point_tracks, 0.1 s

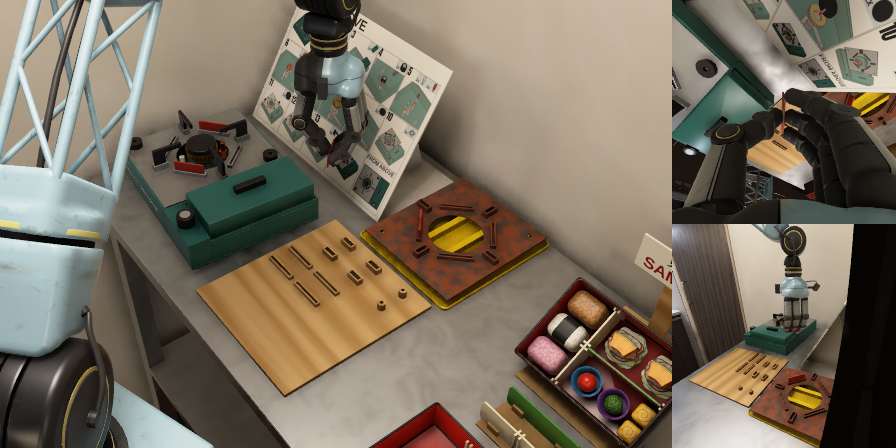R -8 -137 1351, 2 79 61, 98 10 -16, 0, tips 0 -12 176, 30 9 178, 0 10 178, -30 9 178. Camera 969, 1 -74 -68
0: (328.9, 80.2, 1.278)
1: (324.7, 142.7, 1.353)
2: (336.2, 143.7, 1.350)
3: (0.000, -0.012, 0.176)
4: (0.030, 0.009, 0.178)
5: (0.000, 0.010, 0.178)
6: (-0.030, 0.009, 0.178)

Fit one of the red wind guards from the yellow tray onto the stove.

0: (299.6, 73.1, 1.294)
1: (296.6, 135.8, 1.368)
2: (307.9, 136.8, 1.364)
3: (0.000, -0.005, 0.173)
4: (0.030, 0.006, 0.176)
5: (0.000, 0.006, 0.176)
6: (-0.030, 0.006, 0.176)
